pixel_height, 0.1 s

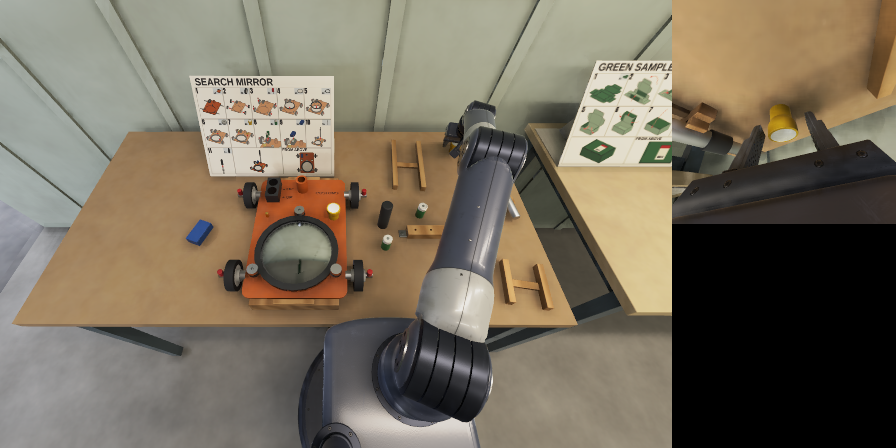R 423 684 777, 13 87 47, -97 1 25, 59. Base. Head 0 57. Camera 716, 0 84 54, 100 0 0

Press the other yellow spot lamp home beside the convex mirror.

R455144031500500500500 B500500500
